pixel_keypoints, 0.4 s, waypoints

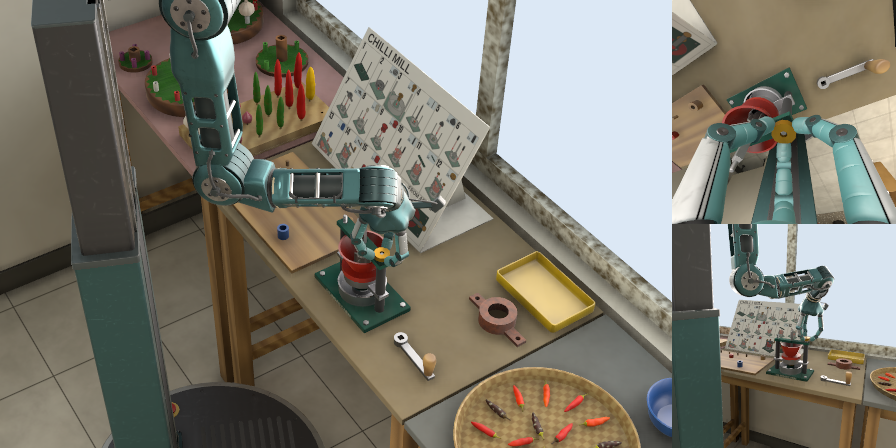R 85 52 2034, -4 68 73, -40 66 -64, 25, tips 0 -21 152, 17 10 151, -18 10 152. Base. Camera 1590, 0 -73 -68

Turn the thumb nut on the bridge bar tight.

R550472500554536496535544504t500500499i500500500m500499499 B500500500
